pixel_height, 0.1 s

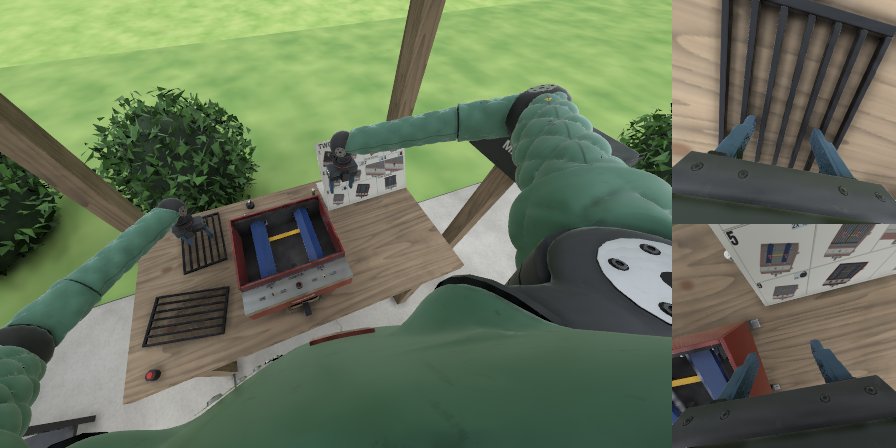R 24 684 641, 0 100 0, 94 0 35, 72. L -599 866 502, 0 100 0, 92 0 40, 75. Base. Head -21 56. Camera 891, 0 83 56, 100 0 0

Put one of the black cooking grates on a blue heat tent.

R340187207 L201239014501500500500 B500500500 E500500
